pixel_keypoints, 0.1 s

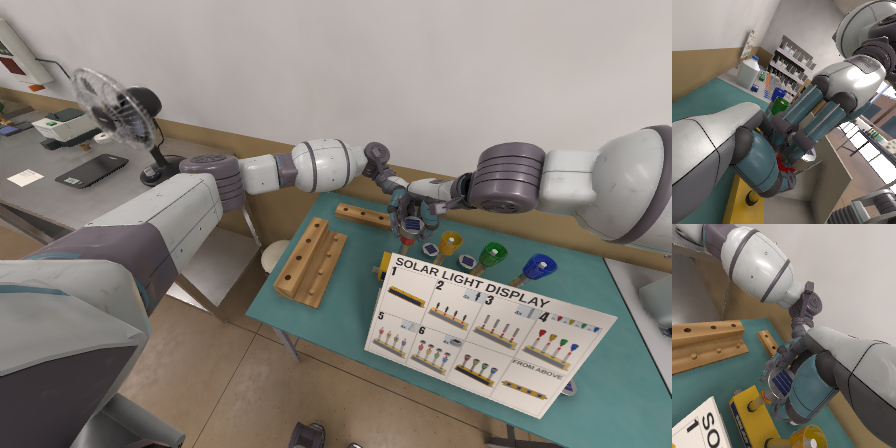R 198 2 567, -1 66 75, -26 -73 64, 49, tips 20 22 153, 34 93 155, 9 90 154. L 198 22 605, -14 96 -26, -99 -11 10, 22, tips 21 -28 153, 23 -85 155, 9 -56 79. Base. Camera 692, 0 -66 -75

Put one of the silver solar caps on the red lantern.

R591445500577512510574488494t505527494i498485497m500489497 L574450500567510499577511501t505473493i504525493m500501501 B500500500
